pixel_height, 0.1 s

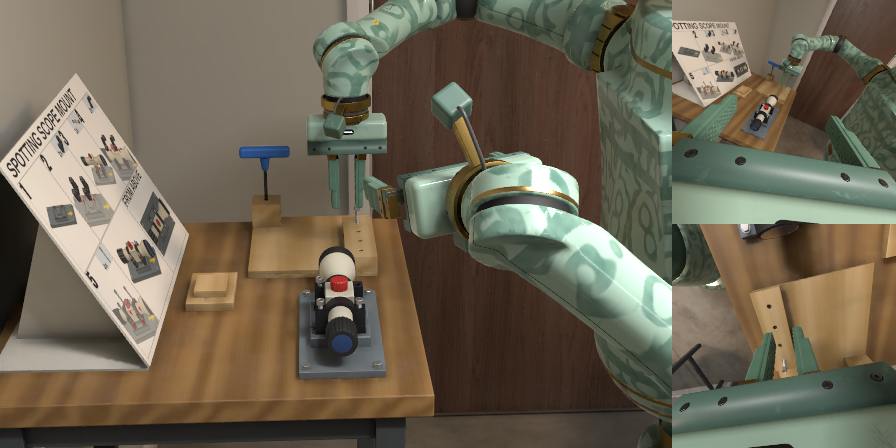R 8 565 1510, 0 100 -1, -100 0 -4, 23. L 86 339 958, -22 18 96, 96 -10 24, 110. Base. Camera 666, -1 37 93, 100 1 0

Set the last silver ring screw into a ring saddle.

R353187098501500500500 L436176327500500500500 B500500500
